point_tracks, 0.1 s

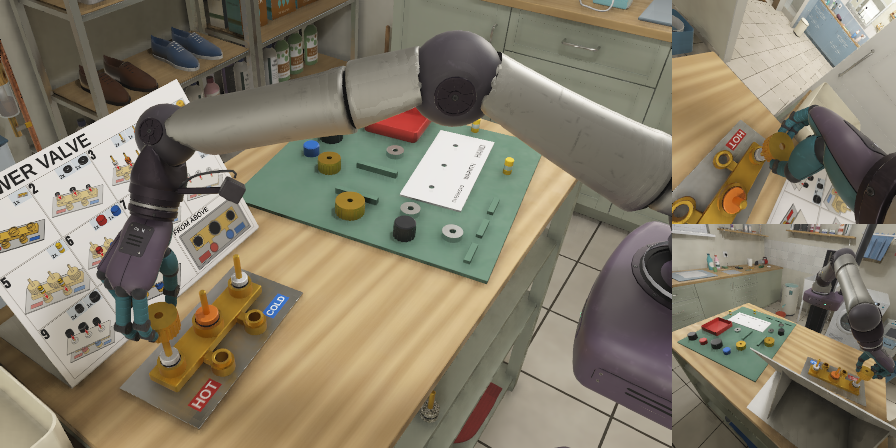R -233 121 770, 0 77 64, -35 60 -72, 39, tips 15 19 124, 24 74 125, 6 72 125, -10 42 56, -22 42 51. Base. Camera 1577, 0 -77 -64
0: (137.2, 247.6, 0.693)
1: (169.6, 299.7, 0.791)
2: (143.9, 331.9, 0.749)
3: (0.015, 0.019, 0.124)
4: (0.024, 0.074, 0.125)
5: (0.006, 0.072, 0.125)
6: (-0.010, 0.042, 0.056)
7: (-0.022, 0.042, 0.051)
base: (0.000, 0.000, 0.000)

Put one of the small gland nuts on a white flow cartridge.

0: (140.1, 256.9, 0.703)
1: (168.7, 311.0, 0.796)
2: (149.7, 335.1, 0.765)
3: (0.019, 0.056, 0.112)
4: (0.022, 0.055, 0.120)
5: (0.005, 0.054, 0.118)
6: (-0.010, 0.042, 0.057)
